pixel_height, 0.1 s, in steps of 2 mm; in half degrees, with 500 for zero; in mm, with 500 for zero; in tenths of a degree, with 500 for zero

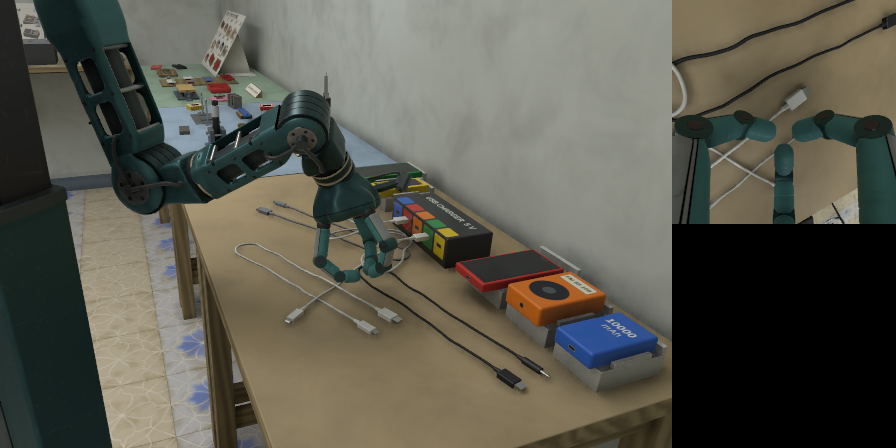R 55 399 702, 30 90 -32, -32 -22 -92, 18, tips 0 -17 136, 15 9 136, -15 9 137. Base. Camera 1296, 1 41 91, 100 -2 0

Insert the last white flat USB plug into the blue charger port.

R376293440500500500501t500500500i500500500m500500500 B500500500
